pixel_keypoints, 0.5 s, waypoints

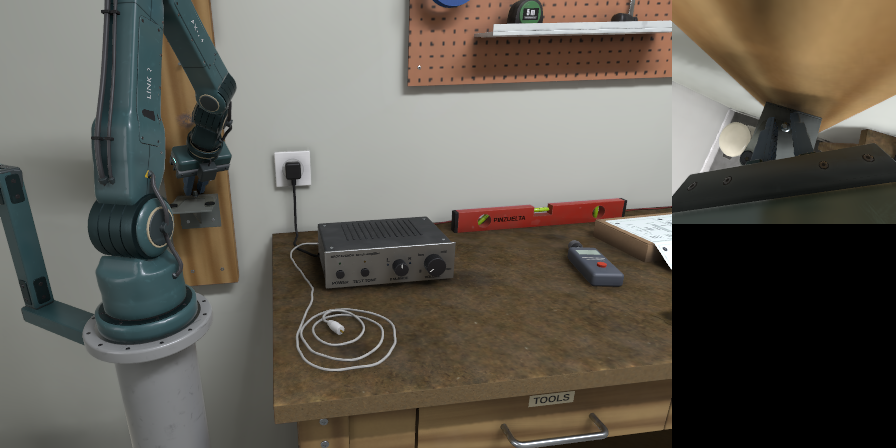R -312 -80 1035, -37 56 74, 80 -22 56, 19. Camera 1271, -3 -94 -34

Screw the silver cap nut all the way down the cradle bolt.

R378387517351448495366441503
